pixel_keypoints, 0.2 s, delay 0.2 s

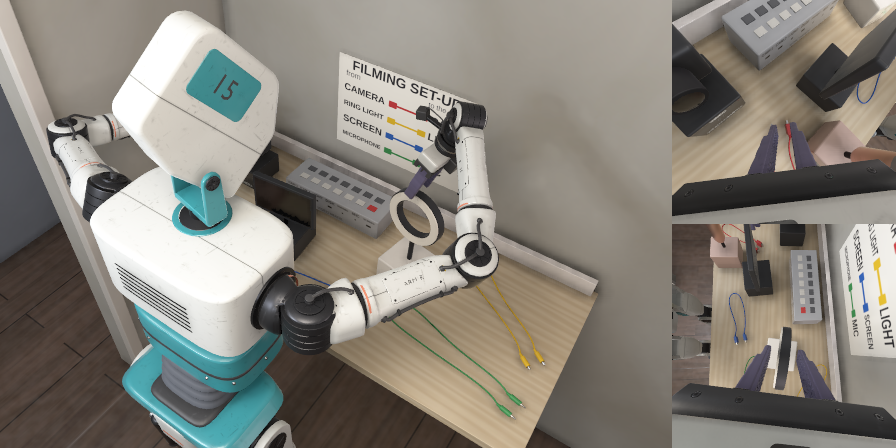R 195 -88 1405, -26 47 84, 70 -50 50, 48. L -304 -110 1712, 37 71 60, 32 51 -80, 23. Base. Camera 2049, 2 -69 -72

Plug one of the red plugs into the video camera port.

R601400500 L366402545392453529390448531 B500500500
